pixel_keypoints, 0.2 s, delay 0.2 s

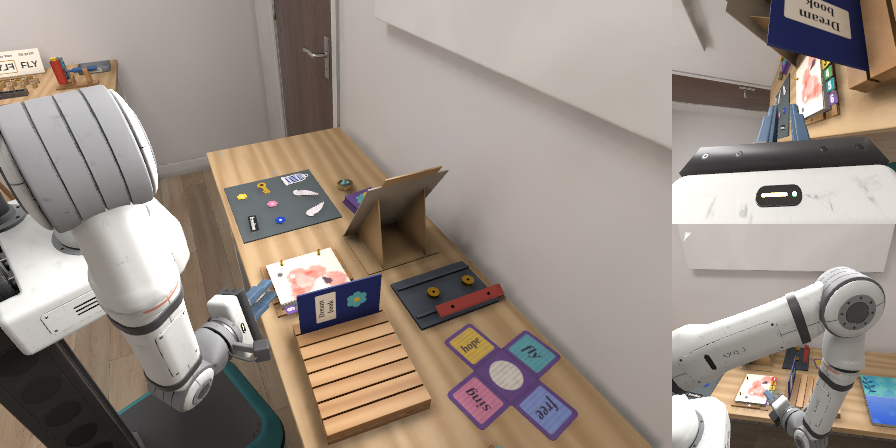R -130 126 756, 40 -42 81, 23 91 36, 16. Base. Camera 669, -2 -78 -62

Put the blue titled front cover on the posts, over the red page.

R413643453428569474439590471 B500500500
